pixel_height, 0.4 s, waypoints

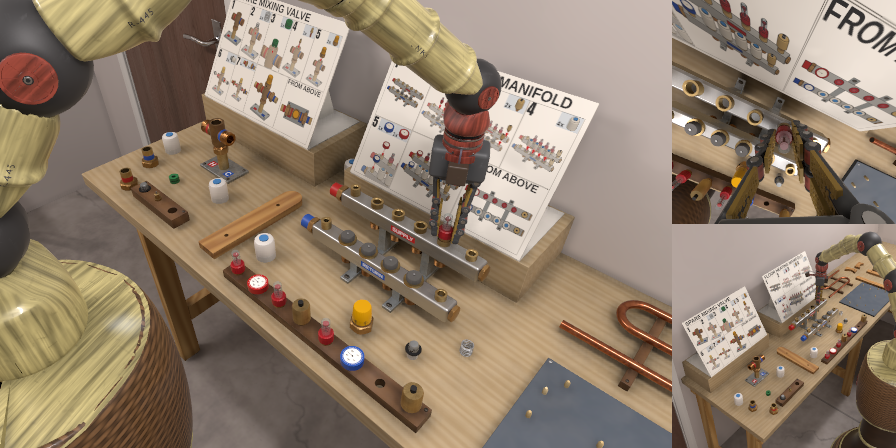R 204 612 709, 0 100 0, 97 0 -25, 25. Base. Camera 760, 0 65 76, 100 0 0

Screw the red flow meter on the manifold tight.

R446226148500501500515 B500500500
